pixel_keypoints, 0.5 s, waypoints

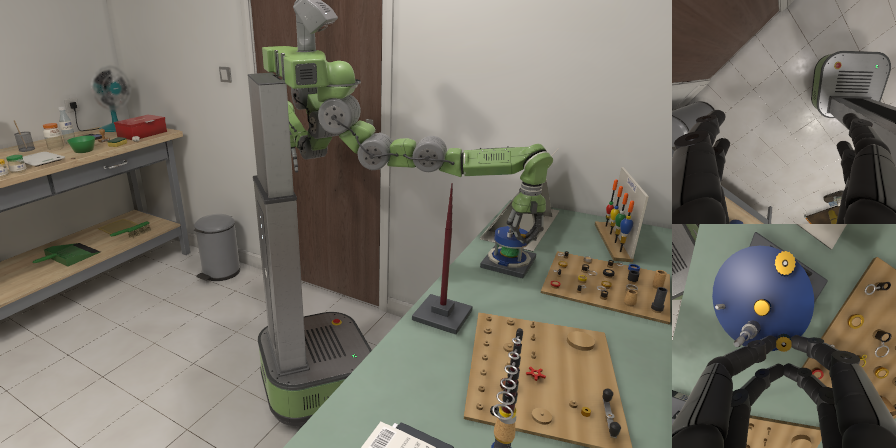R 592 41 1558, 3 91 41, 100 0 -6, 13, tips 19 -14 146, 18 15 146, -18 5 146, -18 -7 146. L -219 -273 2306, 2 91 41, 29 39 -87, 126, tips 18 74 147, 18 -74 147, -18 -74 147, -18 74 147. Base. Camera 820, -3 -91 -41

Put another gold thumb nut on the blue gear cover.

R691465500679518500693519499t500494500i500505500m500505500r500495500 L451374500456418500449405500 B500500500
